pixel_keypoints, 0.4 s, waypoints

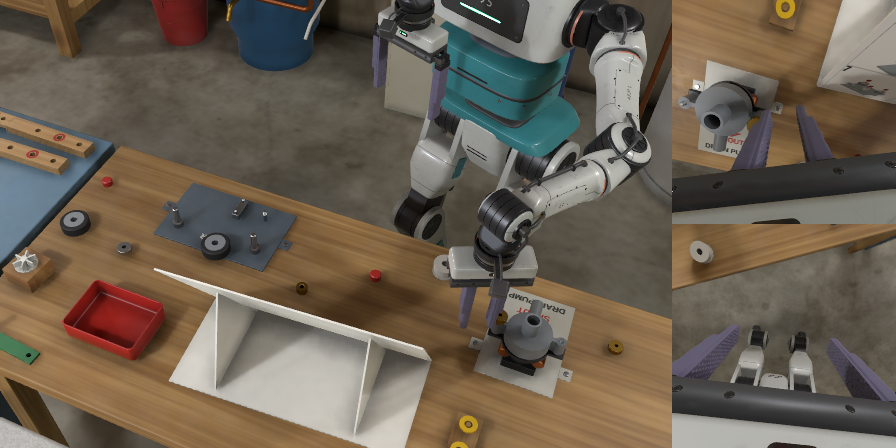R 136 -248 1449, -1 67 74, -71 -53 47, 128. L 238 160 1262, -1 67 75, -100 1 -3, 35. Base. Camera 2002, 1 -67 -74

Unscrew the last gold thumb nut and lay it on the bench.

R574229500 L666582494636648494671647494 B500500500
